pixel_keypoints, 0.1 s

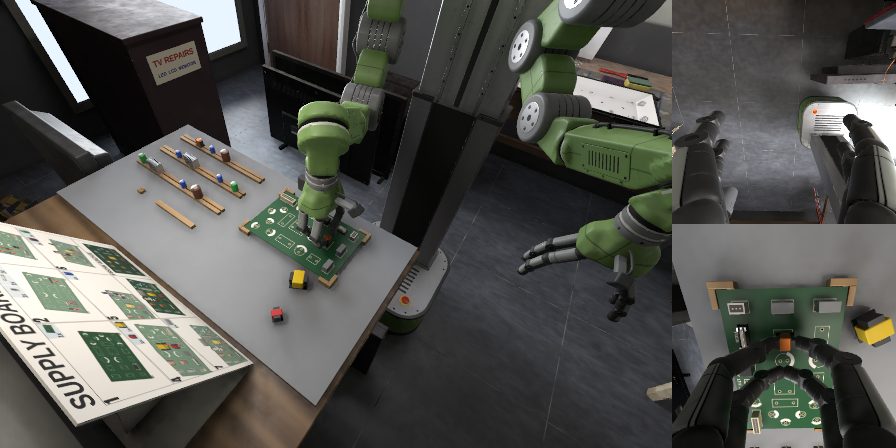R -33 18 673, -6 65 76, -57 61 -56, 16, tips 19 -14 147, 18 17 147, -18 5 143, -18 -6 143. L 412 106 546, -5 65 76, -82 -46 33, 126, tips 18 74 147, 18 -74 147, -18 -74 147, -18 74 147. Base. Camera 579, 5 -65 -76

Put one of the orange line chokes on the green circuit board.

R485452506487507499481516511t500520491i500471486m500483491r500517491 L781527500 B500500500
